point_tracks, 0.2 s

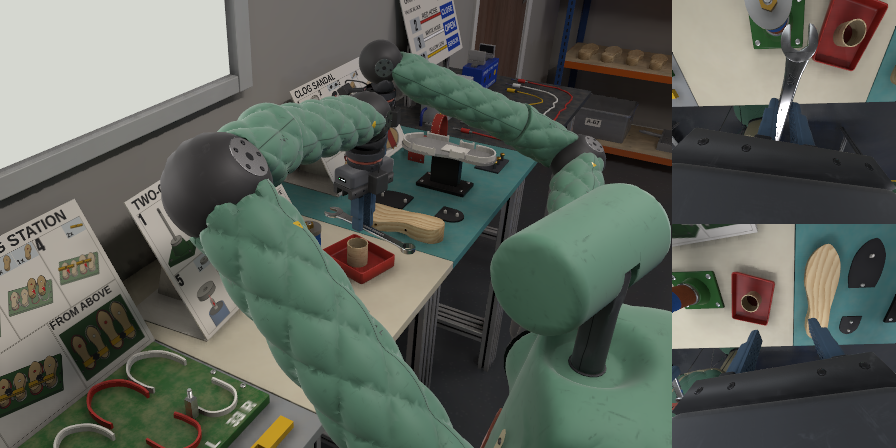R 89 -148 1460, -1 86 50, 33 -47 82, 66. L 50 -5 1259, -1 87 50, 71 -34 61, 17. Camera 1681, 1 -86 -50
0: (377.9, 102.5, 1.399)
1: (370.1, 162.9, 1.424)
2: (381.2, 147.5, 1.495)
10: (363.7, 162.4, 1.199)
11: (368.2, 217.2, 1.270)
12: (354.8, 223.8, 1.248)

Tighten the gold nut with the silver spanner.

0: (377.7, 102.6, 1.399)
1: (370.0, 163.0, 1.425)
2: (381.0, 147.6, 1.495)
10: (360.1, 164.0, 1.199)
11: (362.8, 219.0, 1.269)
12: (353.8, 225.1, 1.248)
